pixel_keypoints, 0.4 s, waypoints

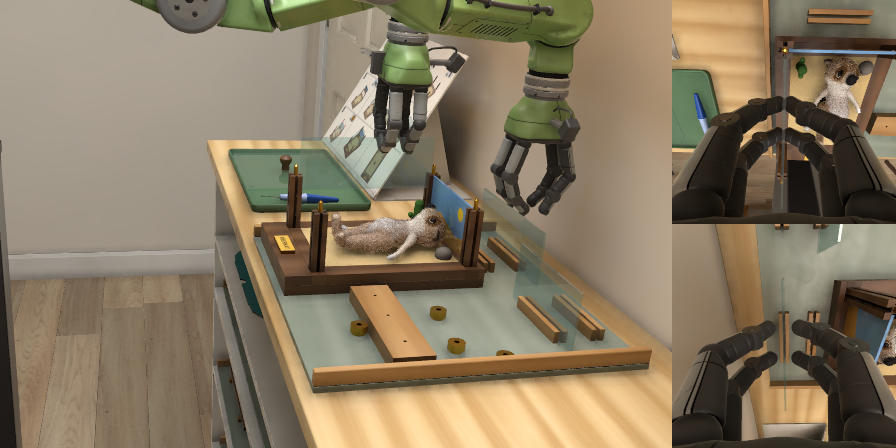R 273 -32 1140, -7 94 33, -97 2 -25, 15, tips 18 -15 147, 18 16 146, -18 15 147, -18 -15 146. L 89 -120 1198, -8 93 36, 23 37 -90, 0, tips 19 6 146, 18 -6 146, -18 -6 146, -18 6 146. Base. Camera 455, 7 -94 -34

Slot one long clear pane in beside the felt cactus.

R703340500703464501678465500t500500499i500500500m500500500r500500499 L564309515558430514554423514t500476485i500537472m500535475r500466477 B500500500
